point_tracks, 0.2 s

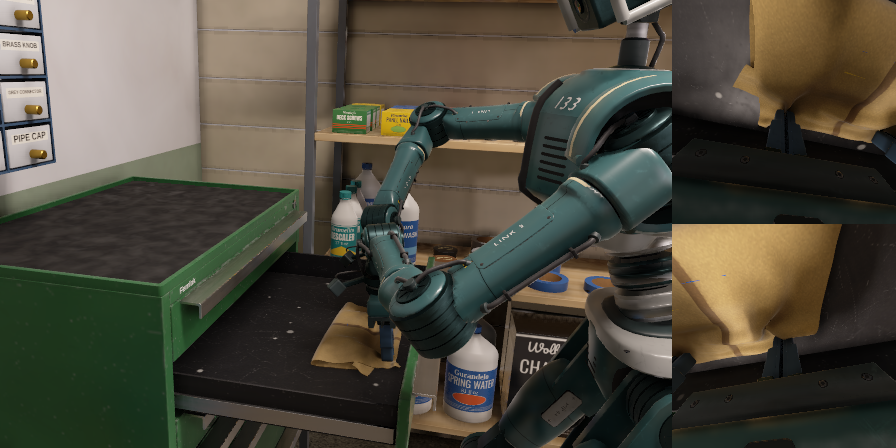R 121 193 1166, 17 96 23, 18 -26 95, 2. L 93 231 1027, 7 97 25, 20 -26 95, 2. Base. Camera 1265, 3 -96 -26
0: (385.8, 262.2, 1.139)
1: (394.1, 320.0, 1.156)
2: (395.0, 315.5, 1.176)
10: (383.5, 289.2, 0.997)
11: (387.4, 349.0, 1.037)
12: (385.9, 354.8, 1.016)
base: (0.000, 0.000, 0.000)

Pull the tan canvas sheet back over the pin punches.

0: (387.2, 248.1, 1.133)
1: (389.9, 306.3, 1.154)
2: (390.8, 302.4, 1.173)
10: (380.6, 274.1, 0.991)
11: (382.7, 335.0, 1.031)
12: (381.2, 340.5, 1.010)
